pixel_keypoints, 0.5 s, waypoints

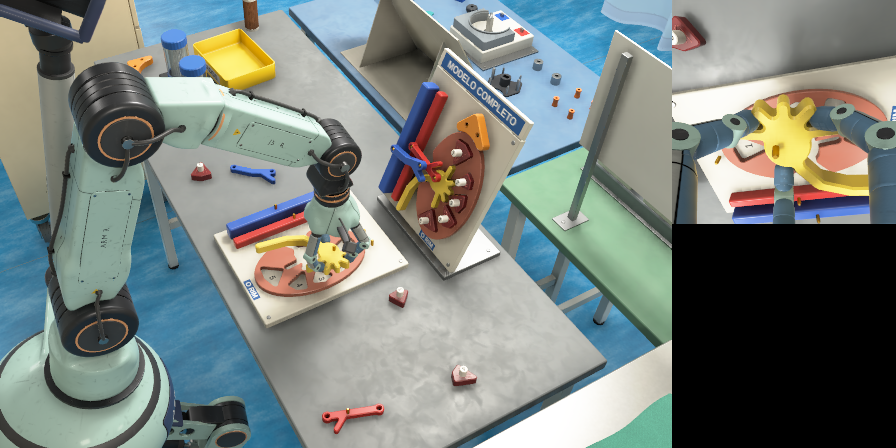R -7 53 1334, 0 67 74, -98 -14 13, 51, tips 0 -31 146, 30 15 146, -31 18 146. Base. Camera 1104, 0 -68 -73

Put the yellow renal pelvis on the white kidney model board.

R470460549486527549456524544t500506498i489496497m513493496 B500500500
